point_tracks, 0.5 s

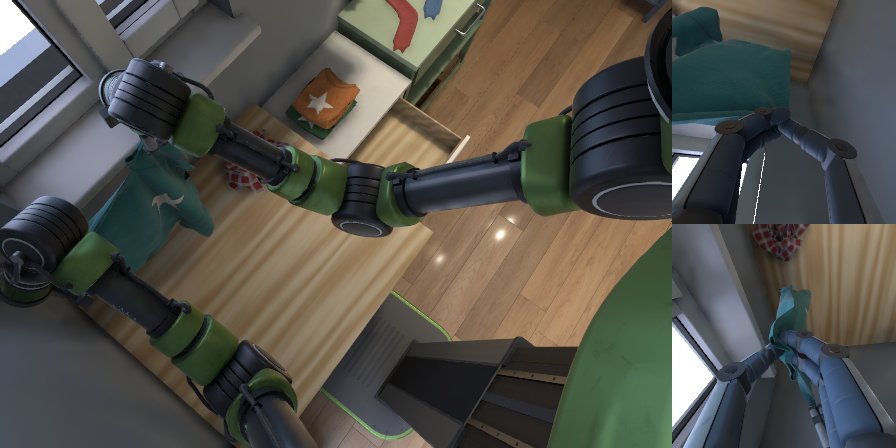R -321 -148 709, -23 23 95, 67 74 -2, 0, tips 0 -5 146, 12 4 146, -12 6 148. L -477 85 709, -34 7 94, -53 81 -25, 0, tips 0 2 140, 12 -2 143, -12 -9 145. Base. Camera 1918, 3 -28 -96
0: (131.1, 100.8, 0.596)
1: (143.7, 132.3, 0.709)
2: (151.5, 140.9, 0.709)
3: (0.000, -0.005, 0.146)
4: (0.012, 0.004, 0.146)
5: (-0.012, 0.006, 0.148)
10: (32.1, 276.5, 0.596)
11: (52.3, 277.5, 0.706)
12: (60.4, 267.7, 0.711)
13: (0.000, 0.002, 0.140)
14: (0.012, -0.002, 0.143)
15: (-0.012, -0.009, 0.145)
base: (0.000, 0.000, 0.000)

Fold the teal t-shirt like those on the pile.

0: (110.2, 66.7, 0.585)
1: (126.3, 104.1, 0.698)
2: (134.2, 112.8, 0.698)
3: (0.000, 0.023, 0.128)
4: (0.012, -0.016, 0.135)
5: (-0.012, -0.017, 0.135)
10: (22.3, 245.4, 0.608)
11: (43.6, 251.0, 0.718)
12: (51.6, 241.5, 0.723)
13: (0.000, -0.011, 0.133)
14: (0.012, 0.008, 0.138)
15: (-0.012, 0.007, 0.137)
